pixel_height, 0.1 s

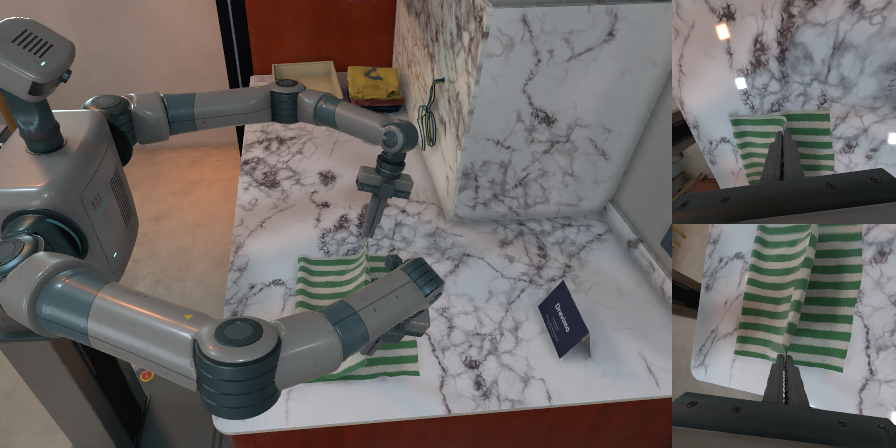R 60 868 600, -28 95 17, 96 27 4, 4. L 78 860 943, -25 95 -19, 97 26 4, 2. Base. Camera 959, 0 66 75, 100 1 0

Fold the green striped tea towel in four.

R374351077497499503502 L374235083503501501498 B500500500
